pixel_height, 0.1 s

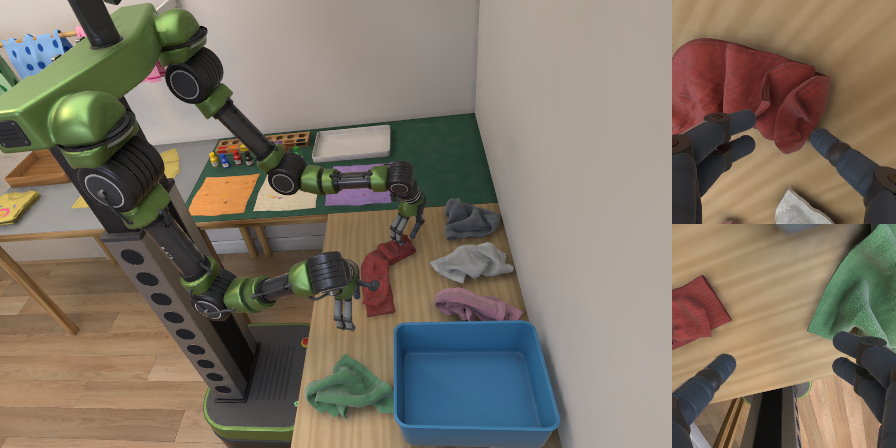R -114 901 682, 0 100 0, -27 0 -96, 78, tips 0 -48 146, 12 47 147, -12 47 147. L 54 1008 1024, -24 95 -19, 76 30 58, 43, tips 0 30 145, 12 -30 146, -12 -30 146. Base. Camera 1062, -11 66 74, 99 17 0

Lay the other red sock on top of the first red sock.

R351309162500500500501t500500499i500500500m500500500 L407236052491499512499t500500500i500500500m500500500 B500500500
